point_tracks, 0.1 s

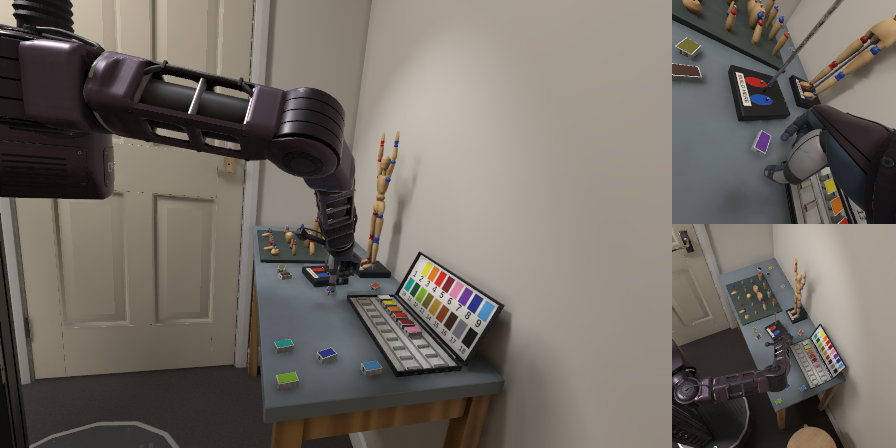R 4 145 756, -12 97 22, 38 -16 91, 25, tips 13 13 105, 13 65 106, 6 36 62, -8 34 55, -18 33 50. Base. Camera 345, 12 -97 -22
0: (342.5, 235.3, 0.729)
1: (333.0, 285.7, 0.735)
2: (339.9, 279.5, 0.776)
3: (0.013, 0.013, 0.105)
4: (0.013, 0.065, 0.106)
5: (0.006, 0.036, 0.062)
6: (-0.008, 0.034, 0.055)
7: (-0.018, 0.033, 0.050)
base: (0.000, 0.000, 0.000)

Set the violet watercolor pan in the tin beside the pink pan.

0: (336.8, 235.7, 0.745)
1: (328.5, 285.4, 0.750)
2: (333.4, 278.7, 0.793)
3: (0.013, 0.013, 0.104)
7: (-0.018, 0.032, 0.050)
